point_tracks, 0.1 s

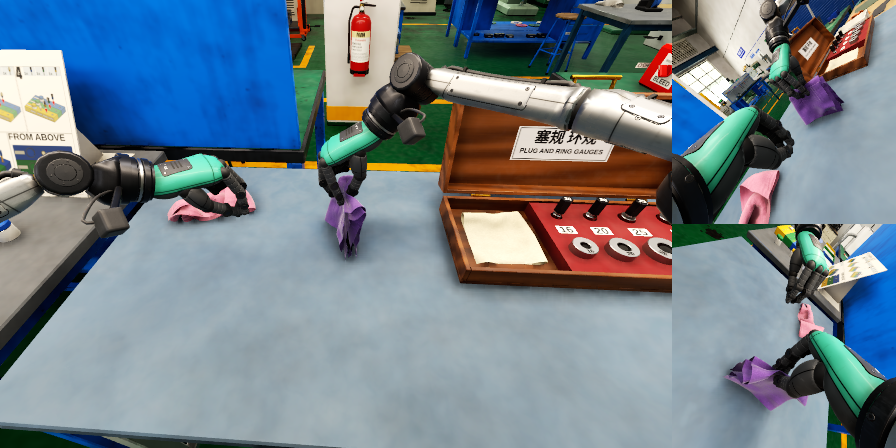R 11 -52 541, 1 72 69, -100 -1 3, 0, tips 15 34 125, 25 48 125, 7 51 125, -10 43 56, -22 42 51. L -169 -26 506, 34 48 81, -73 67 -9, 0, tips 17 -44 123, 24 -53 125, 6 -50 125, -10 -41 61, -21 -40 55. Base. Head 4 36. Camera 443, -1 -72 -70
0: (341.1, 133.8, 0.458)
1: (346.4, 194.8, 0.541)
2: (335.3, 194.7, 0.542)
3: (0.015, 0.034, 0.125)
4: (0.025, 0.048, 0.125)
5: (0.007, 0.051, 0.125)
6: (-0.010, 0.043, 0.056)
7: (-0.022, 0.042, 0.051)
10: (183.9, 162.6, 0.409)
11: (232.1, 211.8, 0.505)
12: (241.0, 204.0, 0.507)
13: (0.017, -0.044, 0.123)
14: (0.024, -0.053, 0.125)
15: (0.006, -0.050, 0.125)
16: (-0.010, -0.041, 0.061)
17: (-0.021, -0.040, 0.055)
base: (0.000, 0.000, 0.000)
head: (0.071, 0.628)

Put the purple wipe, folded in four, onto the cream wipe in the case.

0: (348.5, 125.9, 0.449)
1: (352.4, 189.2, 0.532)
2: (341.3, 189.0, 0.533)
3: (0.017, 0.055, 0.118)
4: (0.021, 0.039, 0.122)
5: (0.006, 0.042, 0.121)
6: (-0.010, 0.042, 0.056)
7: (-0.021, 0.041, 0.051)
10: (183.8, 162.7, 0.409)
11: (232.0, 211.9, 0.505)
12: (241.0, 204.0, 0.507)
13: (0.017, -0.046, 0.122)
14: (0.024, -0.052, 0.125)
15: (0.006, -0.048, 0.124)
17: (-0.022, -0.041, 0.055)
